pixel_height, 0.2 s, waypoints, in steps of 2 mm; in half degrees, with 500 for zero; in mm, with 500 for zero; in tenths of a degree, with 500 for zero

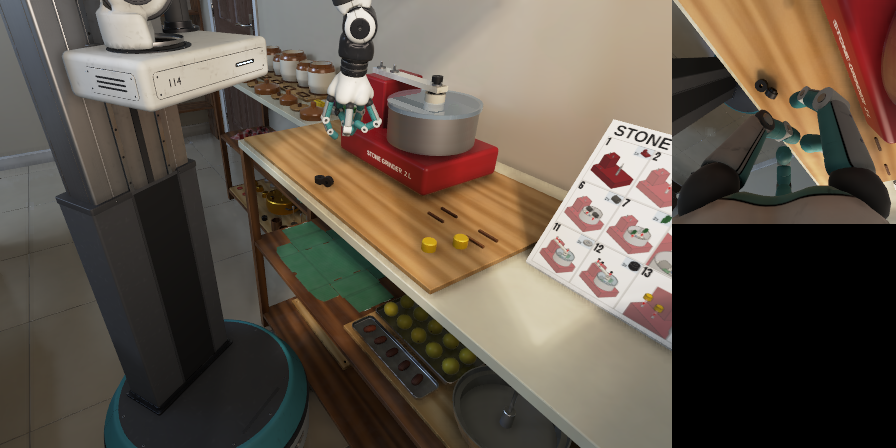R 23 355 998, -10 98 15, 56 18 -81, 32, tips 0 18 123, 23 -7 147, 16 22 109, -16 21 108, -23 -8 147. Base. Camera 1347, 0 53 85, 100 0 0

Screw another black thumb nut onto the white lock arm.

R337144482502480502501t500500500i500500500m500500500r500499500l501500500 B500500500
